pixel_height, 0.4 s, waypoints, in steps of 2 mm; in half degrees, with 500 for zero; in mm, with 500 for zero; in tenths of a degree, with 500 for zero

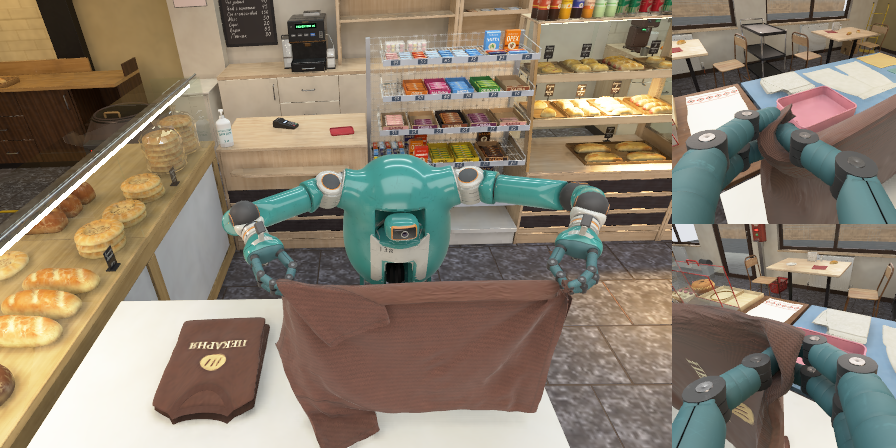R -144 610 722, 46 26 -85, -88 -1 -48, 0, tips 0 -7 146, 12 5 147, -12 2 146. L 435 612 699, -53 27 -81, -83 2 55, 0, tips 0 2 145, 12 -10 150, -12 -13 143. Base. Camera 1910, -3 54 84, 100 5 0

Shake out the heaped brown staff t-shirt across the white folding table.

R288283630508489504500t500529482i500476486m500479488 L551280629508511495500t500476483i500532483m500508497 B500500500
